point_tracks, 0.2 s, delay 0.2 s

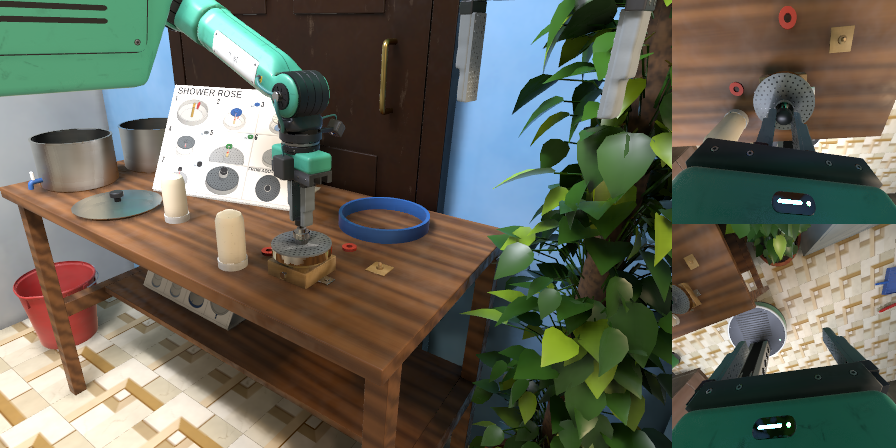R 165 -109 382, 0 92 39, 70 28 -65, 110. L -61 -14 801, -2 92 40, 64 32 -70, 23. Camera 1167, 1 -92 -39
0: (559.3, -75.2, 0.335)
1: (462.8, 86.4, 0.425)
2: (617.0, 101.4, 0.339)
10: (299.6, 148.2, 0.753)
11: (307.3, 219.1, 0.786)
12: (293.1, 211.5, 0.816)

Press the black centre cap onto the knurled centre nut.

0: (559.4, -75.2, 0.335)
1: (462.7, 86.5, 0.425)
2: (617.0, 101.5, 0.340)
10: (299.6, 158.6, 0.760)
11: (303.3, 226.4, 0.800)
12: (296.7, 222.7, 0.814)
